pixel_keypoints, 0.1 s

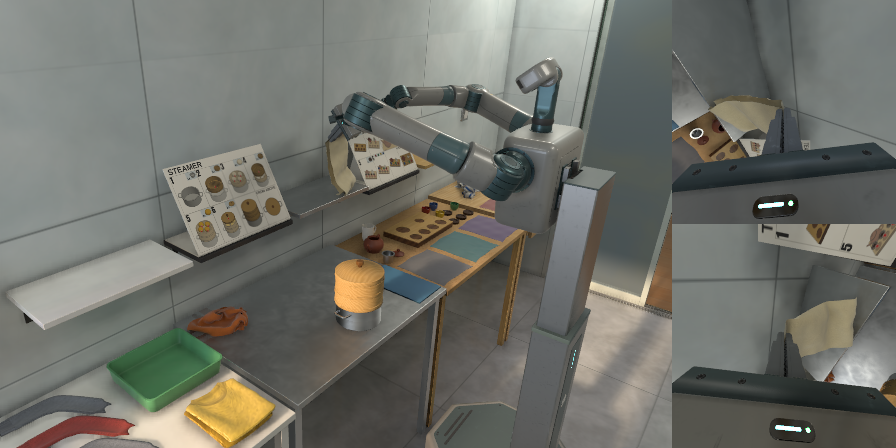R 52 -373 2145, -77 46 45, 49 87 -6, 2. L -15 -340 2069, -37 28 89, -49 -87 7, 2. Base. Camera 1126, 1 -92 -40

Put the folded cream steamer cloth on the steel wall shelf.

R531344509507366508508369509 L503356509491374508492377509
